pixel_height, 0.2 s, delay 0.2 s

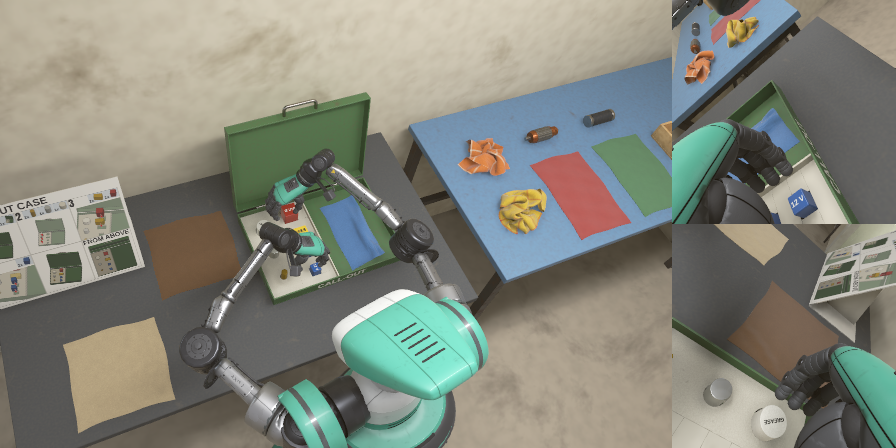R 24 1477 985, 0 100 -1, -92 0 -38, 44, tips 15 17 124, 21 77 125, 4 76 125, -12 77 122, -28 79 110. L 99 1476 813, 0 100 0, -92 0 -38, 44, tips 15 -18 124, 21 -77 125, 4 -76 125, -12 -77 122, -28 -78 109. Base. Camera 1637, 10 83 54, 99 -12 0

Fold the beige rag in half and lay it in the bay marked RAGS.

R285212160500500500501t500499500i500500500m500501500r500500500l500500500 L309264162500500500499t500500500i500500500m501500500r500500500l500500500 B492593500
